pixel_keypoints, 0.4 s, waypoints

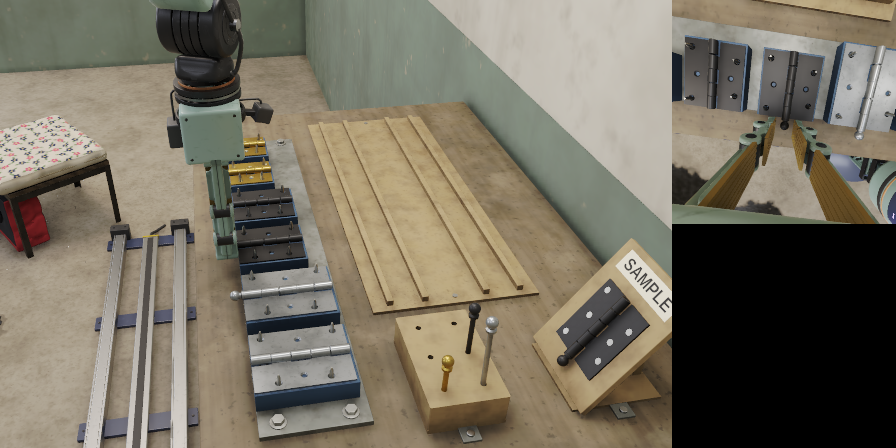R -173 22 1058, 1 83 56, 19 55 -82, 30. Base. Camera 659, 1 -83 -56

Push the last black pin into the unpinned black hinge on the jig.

R379405490388494490389521490 B500500500
